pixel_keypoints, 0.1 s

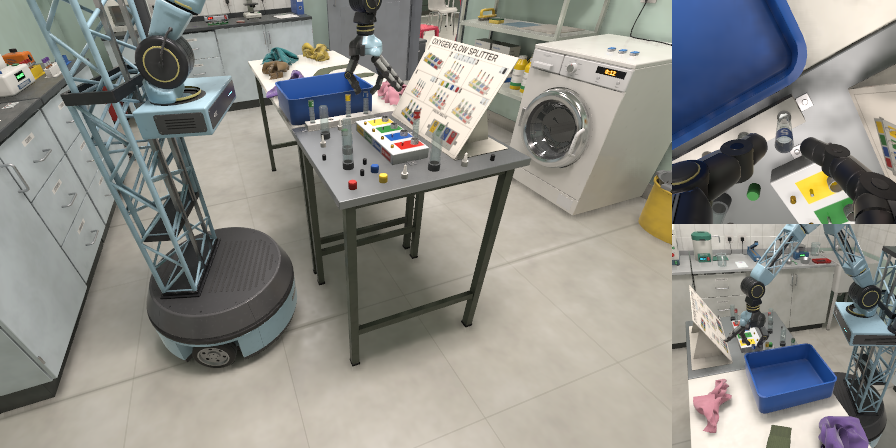R 108 -496 1281, 5 80 60, 97 10 -22, 31, tips 0 -28 176, 30 123 158, 0 26 178, -30 122 159. Base. Camera 1290, -5 -80 -60

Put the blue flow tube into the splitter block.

R528249506523301505533301507t500505500i500501499m500495500r500502498 B500500500
